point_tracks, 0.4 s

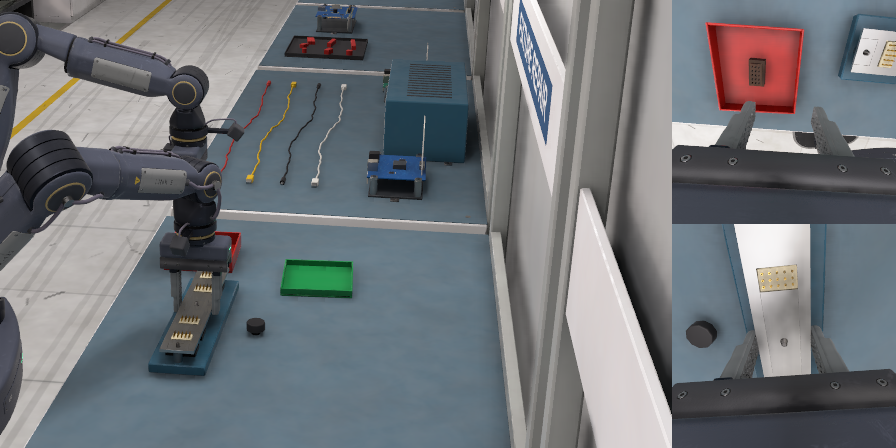R -233 136 1876, -3 93 38, -100 -6 7, 53. L -271 -36 2080, -3 93 38, -8 37 -92, 60. Camera 886, 3 -93 -38
0: (194.6, 238.0, 1.831)
1: (217.6, 305.4, 1.874)
2: (174.3, 302.6, 1.879)
10: (188.0, 141.8, 2.035)
11: (184.8, 211.2, 2.043)
12: (193.5, 195.8, 2.117)

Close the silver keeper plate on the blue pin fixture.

0: (195.1, 237.7, 1.832)
1: (223.2, 305.4, 1.874)
2: (169.9, 302.0, 1.880)
10: (188.0, 141.7, 2.035)
11: (184.8, 211.1, 2.043)
12: (193.5, 195.8, 2.117)
